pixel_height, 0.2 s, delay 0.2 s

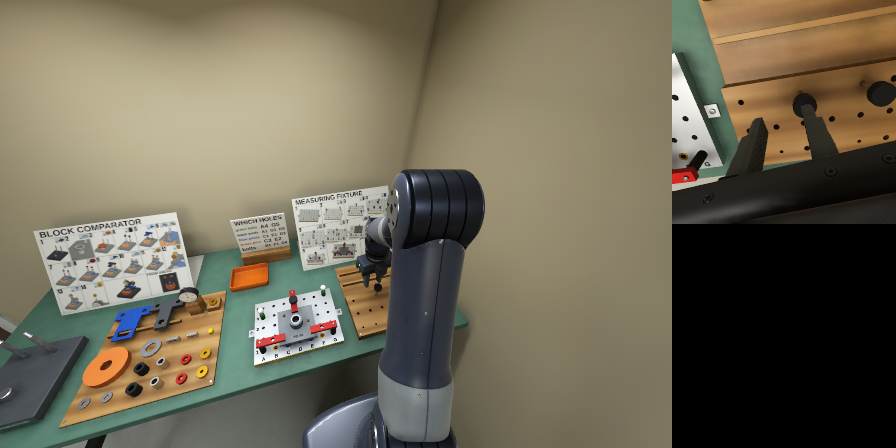R 124 617 480, 1 100 1, 92 -1 39, 38. Base. Camera 706, 0 61 79, 100 0 0

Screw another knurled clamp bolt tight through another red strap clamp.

R378281076499468499500 B500500500
